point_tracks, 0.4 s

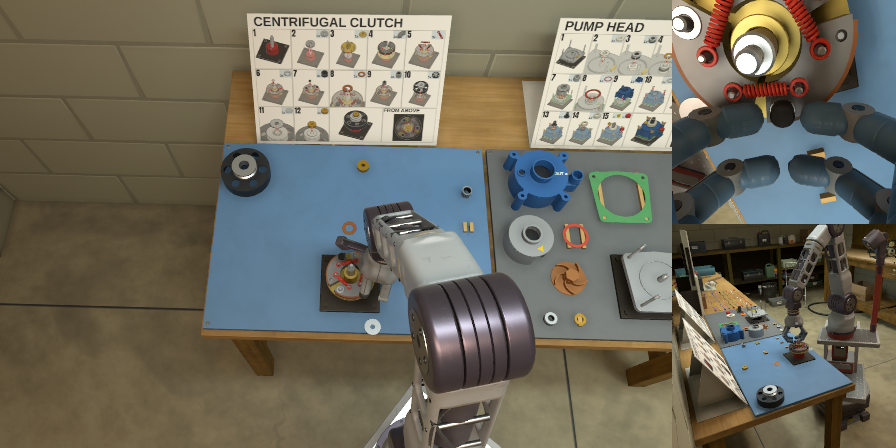R 87 106 1191, 0 40 91, 28 -88 39, 20, tips 18 -19 130, 18 17 130, -18 11 130, -18 -11 130. Base. Camera 1199, 0 -40 -92
0: (382.9, 254.7, 1.081)
1: (375.9, 285.2, 1.183)
2: (381.0, 267.1, 1.199)
3: (0.018, -0.019, 0.130)
4: (0.018, 0.017, 0.130)
5: (-0.018, 0.011, 0.130)
6: (-0.018, -0.011, 0.130)
base: (0.000, 0.000, 0.000)

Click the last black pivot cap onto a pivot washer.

0: (382.9, 254.7, 1.081)
1: (376.2, 284.1, 1.184)
2: (380.7, 268.1, 1.198)
3: (0.018, -0.016, 0.130)
4: (0.018, 0.016, 0.130)
5: (-0.018, 0.015, 0.130)
6: (-0.018, -0.015, 0.130)
